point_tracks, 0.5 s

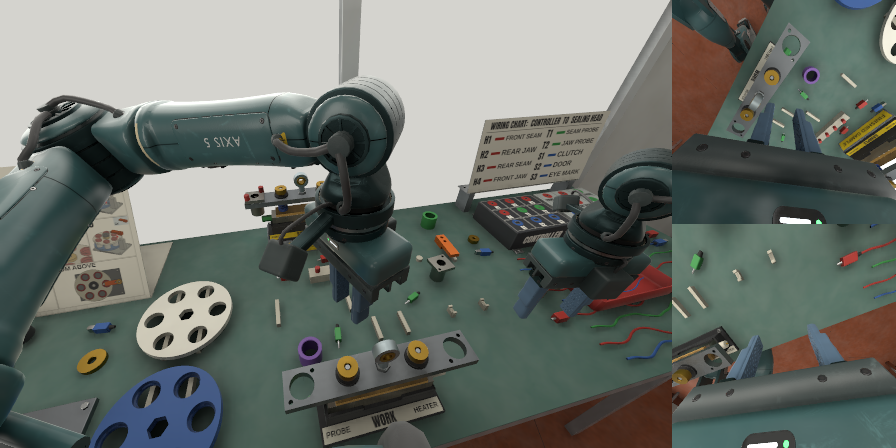R 316 125 398, 0 80 60, 100 -2 3, 64. L 17 94 323, 0 80 60, -58 -49 65, 27. Base. Camera 482, 0 -80 -60
0: (592.8, 247.0, 0.325)
1: (518.5, 307.5, 0.396)
2: (572.9, 305.6, 0.399)
10: (352.6, 221.2, 0.250)
11: (337.7, 287.7, 0.338)
12: (361.7, 314.1, 0.308)
base: (0.000, 0.000, 0.000)

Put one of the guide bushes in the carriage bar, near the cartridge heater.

0: (534.9, 229.2, 0.383)
1: (489.9, 295.5, 0.437)
2: (514.1, 272.4, 0.477)
10: (292.6, 206.4, 0.282)
11: (286.0, 277.4, 0.360)
12: (318.2, 286.4, 0.348)
